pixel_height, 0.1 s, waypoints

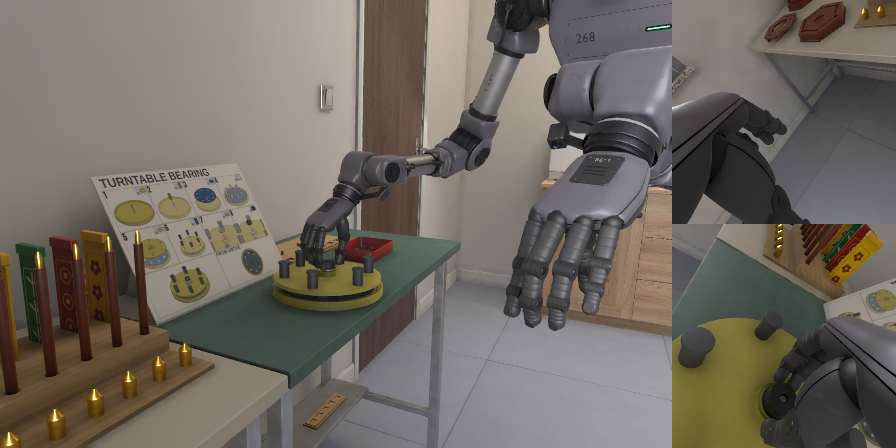R -12 288 1041, 0 100 2, -76 1 -65, 36, tips 14 21 124, 23 73 125, 5 72 125, -13 72 121, -34 73 109. L 213 156 451, 0 100 0, 79 0 61, 96, tips 15 12 123, 26 -105 124, 5 -106 125, -16 -106 122, -40 -102 103. Base. Camera 360, 0 19 98, 100 -1 0

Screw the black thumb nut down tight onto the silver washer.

R328260073499420499501t500500500i500500500m500501500r500500500l500500500 L557293204 B500501499
